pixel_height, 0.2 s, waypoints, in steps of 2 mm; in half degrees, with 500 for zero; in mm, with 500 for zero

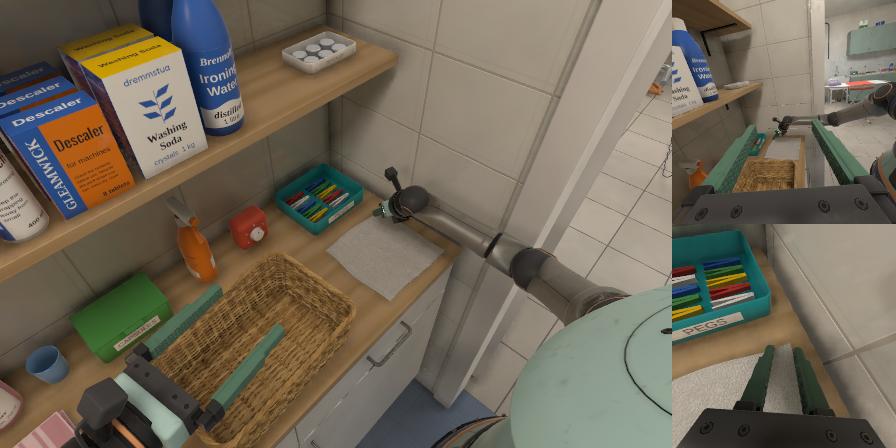R 125 825 822, -21 76 61, 94 0 33, 29. L -107 411 246, 54 7 84, 84 4 -55, 80. Camera 1725, 0 73 68, 100 1 0

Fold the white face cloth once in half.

R382211448500500501500 L241315657
